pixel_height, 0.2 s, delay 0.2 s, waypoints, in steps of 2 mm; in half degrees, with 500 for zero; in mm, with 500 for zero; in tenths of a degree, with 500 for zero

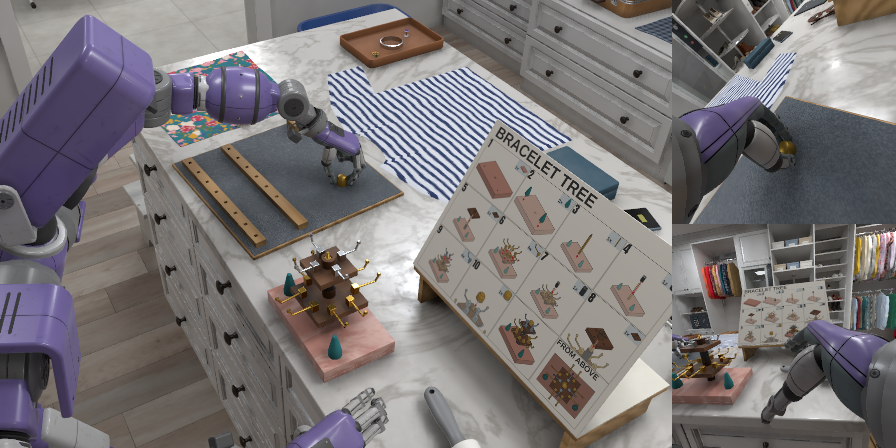R -6 863 612, 8 64 77, 88 -41 25, 96, tips 15 -12 123, 21 106 124, 4 106 125, -13 107 122. L 11 977 1321, 0 100 0, -100 0 -7, 20, tips 15 -27 125, 24 -63 126, 6 -63 126, -10 -40 66. Base. Camera 1904, 0 64 77, 100 0 0

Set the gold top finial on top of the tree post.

R333416521499500500500t500500500i500500500m500500500r500500500 L342177463500500500483t501484495i499505498m500506497r500500497 B500500500
